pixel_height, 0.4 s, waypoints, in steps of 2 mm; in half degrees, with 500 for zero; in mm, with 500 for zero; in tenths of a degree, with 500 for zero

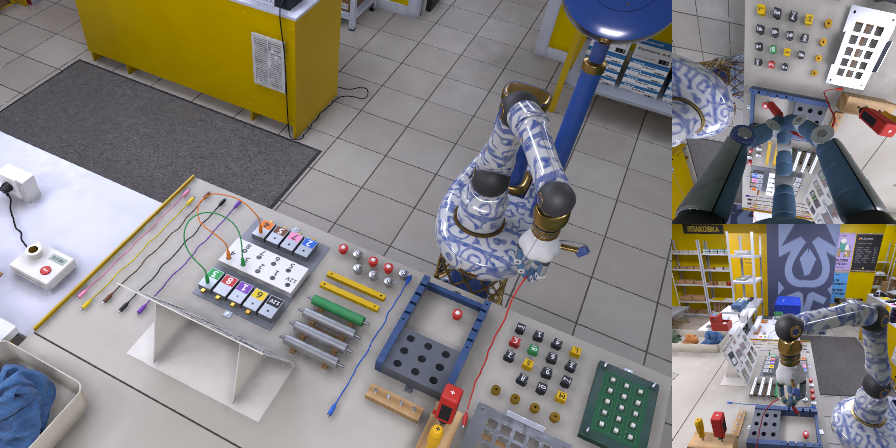R 503 1161 963, 5 100 4, -74 6 -67, 0, tips 0 -6 148, 7 3 149, -5 3 149. Base. Camera 2382, 3 72 69, 100 -4 0

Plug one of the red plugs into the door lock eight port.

R543225687473524537511t500514492i481490487m520488486
